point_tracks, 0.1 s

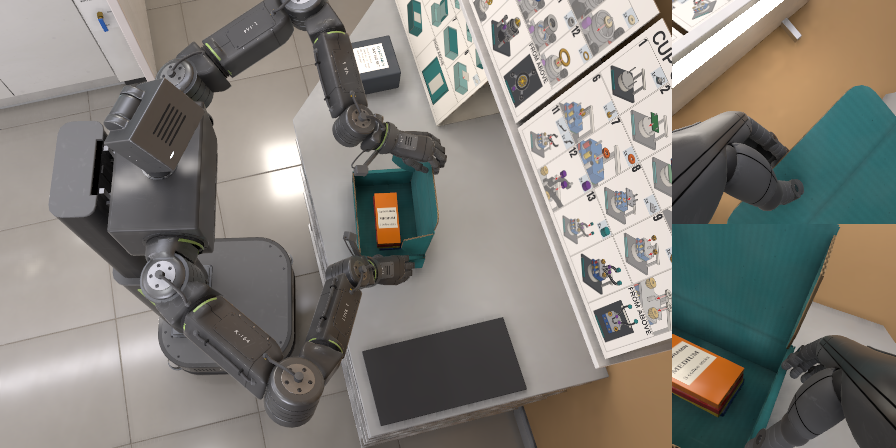R 118 84 1516, -1 -3 100, 100 -2 1, 74, tips 15 -5 105, 18 83 106, 4 81 105, -11 83 102, -23 83 88. L 199 -116 1392, 47 38 79, -86 1 50, 11, tips 13 -27 104, 17 -49 106, 4 -52 105, -11 -52 102, -23 -55 92. Base. Camera 1534, -1 -35 -94
0: (391.6, 264.7, 1.396)
1: (366.0, 260.2, 1.516)
2: (407.1, 259.4, 1.517)
3: (0.015, -0.005, 0.105)
4: (0.018, 0.083, 0.106)
5: (0.004, 0.081, 0.105)
6: (-0.011, 0.083, 0.102)
7: (-0.023, 0.083, 0.088)
10: (407.7, 140.4, 1.297)
11: (422.5, 168.4, 1.400)
12: (436.5, 167.5, 1.385)
13: (0.013, -0.027, 0.104)
14: (0.017, -0.049, 0.106)
15: (0.004, -0.052, 0.105)
16: (-0.011, -0.052, 0.102)
17: (-0.023, -0.055, 0.092)
base: (0.000, 0.000, 0.000)

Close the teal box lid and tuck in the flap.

0: (390.0, 265.2, 1.404)
1: (368.5, 260.8, 1.525)
2: (403.2, 260.1, 1.524)
3: (0.013, -0.002, 0.105)
4: (0.017, 0.081, 0.105)
7: (-0.023, 0.083, 0.089)
10: (408.1, 140.2, 1.297)
11: (424.8, 168.1, 1.399)
12: (434.9, 167.5, 1.387)
13: (0.013, -0.031, 0.104)
14: (0.017, -0.042, 0.106)
15: (0.004, -0.047, 0.105)
16: (-0.011, -0.047, 0.102)
17: (-0.023, -0.049, 0.092)
